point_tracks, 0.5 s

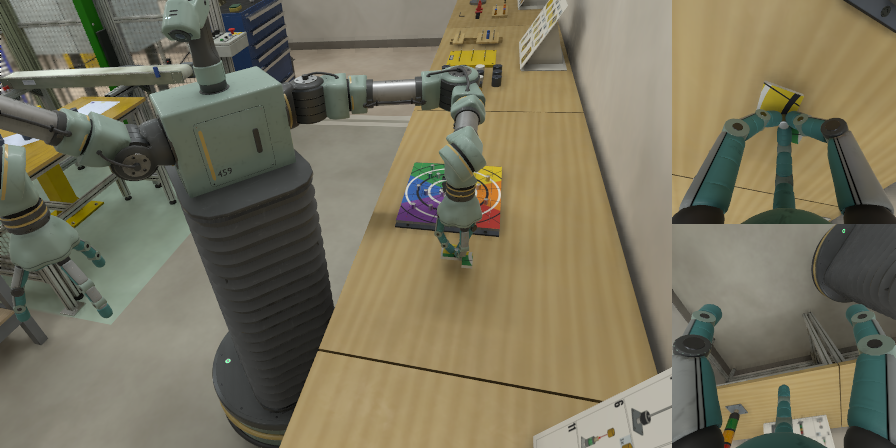R -437 117 761, 11 79 60, 88 -36 31, 142, tips 0 -82 147, 71 41 147, -71 41 147. L 278 57 1039, 12 80 59, 81 -42 40, 6, tips 0 11 146, 10 -6 147, -10 -5 146. Base. Camera 1578, -11 -80 -60
0: (39.3, 237.3, 0.689)
1: (22.4, 312.7, 0.736)
2: (124.6, 273.7, 0.786)
3: (0.000, -0.082, 0.147)
4: (0.071, 0.041, 0.147)
5: (-0.071, 0.041, 0.147)
10: (458.5, 205.0, 0.968)
11: (460.1, 245.3, 1.044)
12: (452.0, 250.4, 1.034)
13: (0.000, 0.011, 0.146)
14: (0.010, -0.006, 0.147)
15: (-0.010, -0.005, 0.146)
base: (0.000, 0.000, 0.000)

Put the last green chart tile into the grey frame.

0: (39.9, 236.6, 0.690)
1: (22.9, 312.1, 0.736)
2: (125.0, 273.2, 0.786)
10: (458.4, 164.3, 1.071)
11: (460.1, 205.4, 1.142)
12: (452.2, 206.3, 1.143)
13: (0.000, 0.001, 0.141)
14: (-0.004, 0.002, 0.138)
15: (0.003, 0.002, 0.138)
